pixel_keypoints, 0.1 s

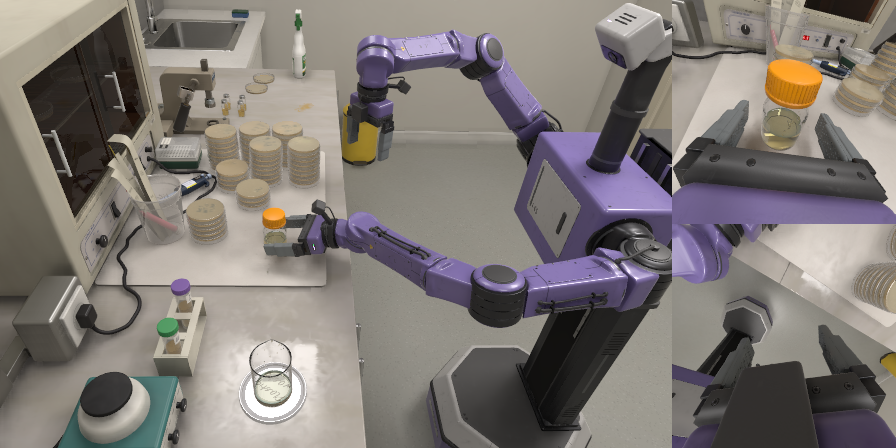R 76 -187 1105, -3 78 62, -66 -48 58, 94. L -140 28 1104, -95 4 31, 23 -59 77, 94. Camera 1655, 3 -79 -62

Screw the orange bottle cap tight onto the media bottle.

R535312500 L508512485466494486453537485
